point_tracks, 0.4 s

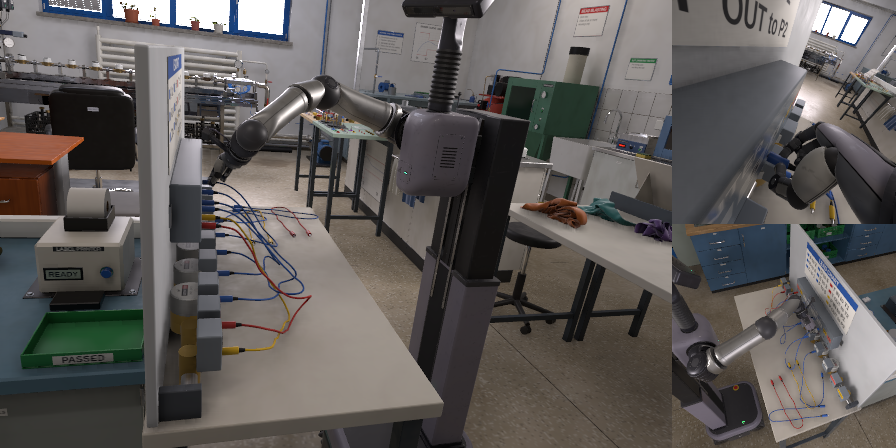R -318 -98 1165, -58 80 18, -18 -34 92, 1, tips 13 30 90, 15 48 92, 5 38 53, -9 36 47. Base. Camera 1352, 10 -94 -32
0: (233.4, 144.0, 1.144)
1: (207.2, 184.8, 1.156)
2: (207.8, 182.6, 1.175)
3: (0.013, 0.030, 0.090)
4: (0.015, 0.048, 0.092)
5: (0.005, 0.038, 0.053)
6: (-0.009, 0.036, 0.047)
base: (0.000, 0.000, 0.000)

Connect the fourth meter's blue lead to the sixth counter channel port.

0: (232.4, 144.1, 1.144)
1: (206.2, 184.9, 1.156)
2: (206.8, 182.8, 1.174)
3: (0.019, 0.053, 0.074)
4: (0.021, 0.024, 0.074)
